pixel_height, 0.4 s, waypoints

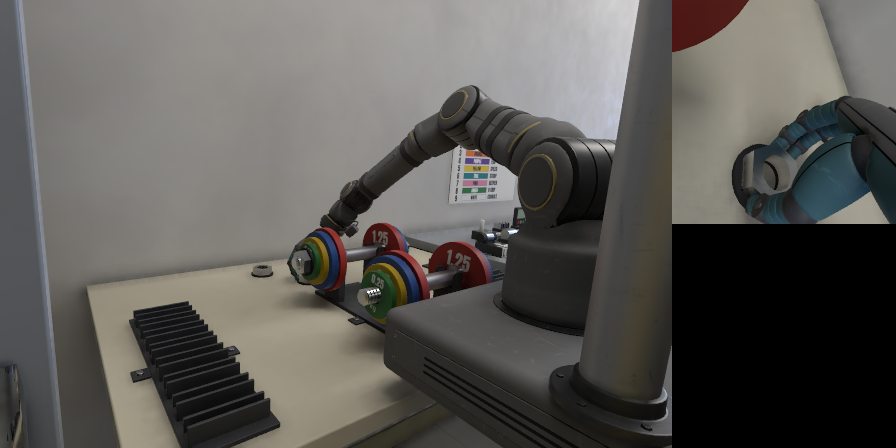R -54 285 884, 0 100 0, -100 0 1, 37, tips 13 14 104, 20 63 105, 5 64 105. Base. Camera 301, 1 18 98, 100 -4 0

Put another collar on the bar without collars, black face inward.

R308264042501499499484t501516497i499490498m500491498 B500500500
